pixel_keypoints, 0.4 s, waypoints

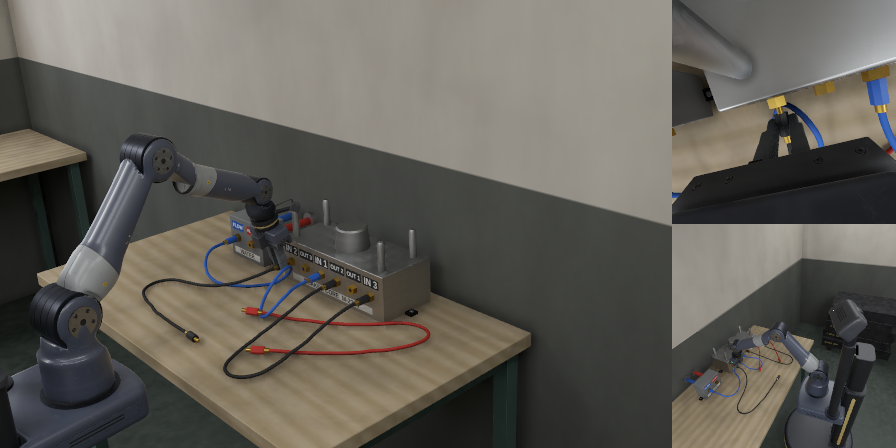R -143 103 2156, 25 83 50, 65 24 -72, 17. Base. Camera 938, -6 -93 -36

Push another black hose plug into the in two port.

R436497504448550502452554508 B500500500
